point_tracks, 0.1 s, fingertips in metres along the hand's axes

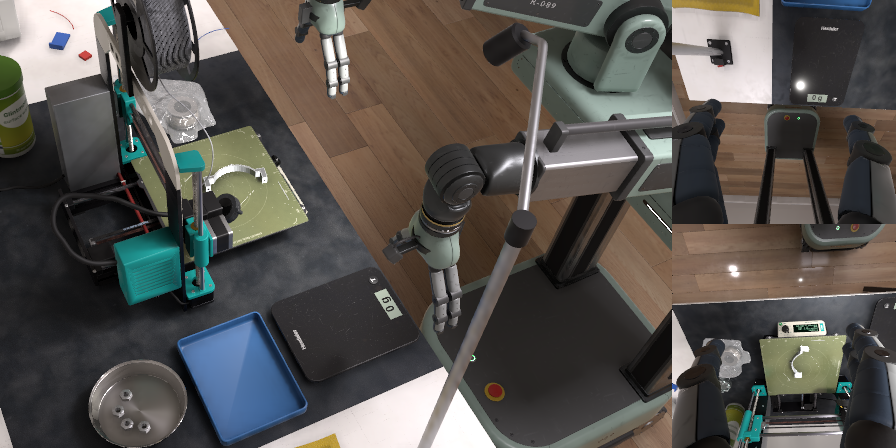R -31 -286 1548, -10 61 78, 46 73 -51, 126, tips 0 -75 146, 12 74 147, -12 74 147. L 124 87 1299, -11 62 78, -46 -73 51, 126, tips 0 75 145, 12 -74 147, -12 -74 147. Camera 1309, 10 -61 -78
0: (324.0, 5.6, 1.454)
1: (299.4, 35.0, 1.585)
2: (336.8, 87.5, 1.510)
3 thumb: (0.000, -0.075, 0.146)
4 index: (0.012, 0.074, 0.147)
5 middle: (-0.012, 0.074, 0.147)
10: (434.6, 232.8, 1.206)
11: (394.3, 245.5, 1.337)
12: (444.7, 320.6, 1.262)
13 thumb: (0.000, 0.075, 0.145)
14 index: (0.012, -0.074, 0.147)
15 middle: (-0.012, -0.074, 0.147)

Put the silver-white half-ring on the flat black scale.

3 thumb: (0.000, -0.074, 0.146)
4 index: (0.012, 0.073, 0.147)
5 middle: (-0.012, 0.073, 0.147)
